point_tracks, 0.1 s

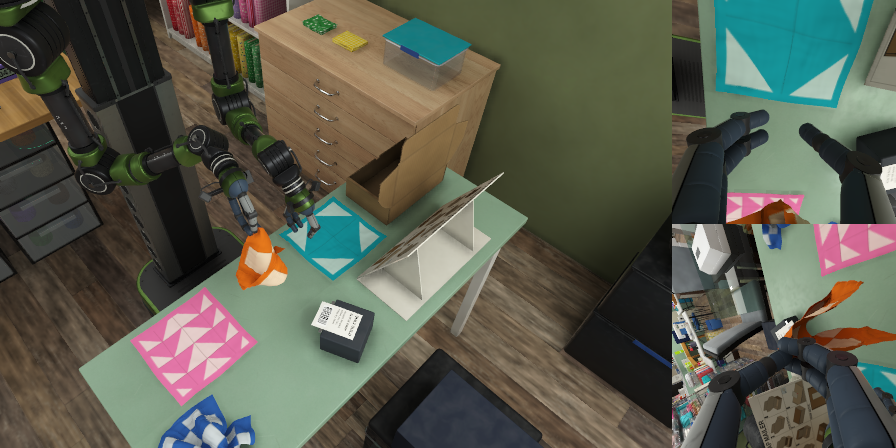R -196 11 1154, 37 91 21, -43 -3 90, 0, tips 0 0 140, 12 3 143, -12 5 144. L -92 16 1384, 5 68 73, 76 45 -47, 31, tips 0 25 146, 12 -24 147, -12 -23 147. Base. Camera 1204, 2 -64 -77
0: (231.9, 180.9, 1.129)
1: (253.9, 227.7, 1.145)
2: (251.5, 227.4, 1.163)
3: (0.000, 0.000, 0.140)
4: (0.012, 0.003, 0.143)
5: (-0.012, 0.005, 0.144)
10: (298.4, 198.3, 1.297)
11: (309.3, 232.7, 1.372)
12: (296.2, 224.5, 1.396)
13: (0.000, 0.025, 0.146)
14: (0.012, -0.024, 0.147)
15: (-0.012, -0.023, 0.147)
base: (0.000, 0.000, 0.000)

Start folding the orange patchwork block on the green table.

0: (236.8, 192.0, 1.147)
1: (258.3, 237.7, 1.168)
2: (255.7, 237.0, 1.186)
3: (0.000, 0.017, 0.129)
4: (0.012, -0.012, 0.135)
5: (-0.012, -0.013, 0.135)
